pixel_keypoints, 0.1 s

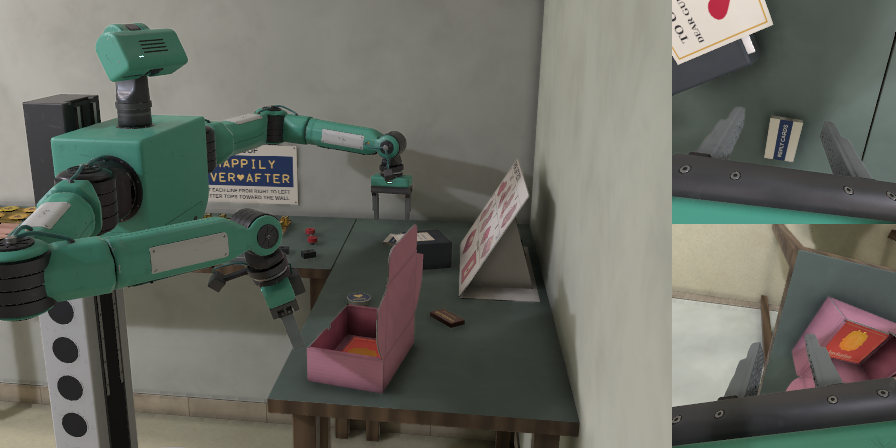R -73 193 1333, 29 86 41, -24 -35 90, 44. L 160 -21 2191, 2 96 27, -94 -7 33, 80. Base. Camera 714, -1 -96 -29

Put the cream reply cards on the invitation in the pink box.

R436577500461676500454650500 L555424521539481521572484521 B500500500
